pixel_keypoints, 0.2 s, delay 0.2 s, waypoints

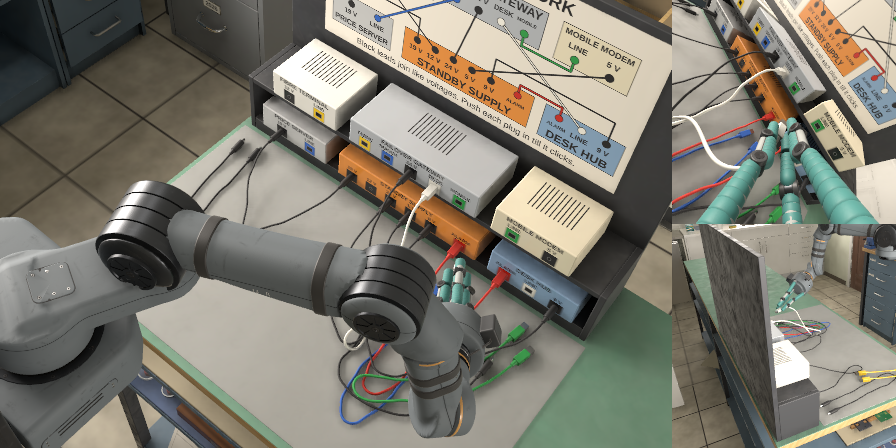R 192 79 1343, 19 -52 83, 11 -83 -55, 16. Base. Camera 1257, 4 -60 -80

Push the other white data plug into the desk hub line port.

R623671528646618519649603525 B500500500
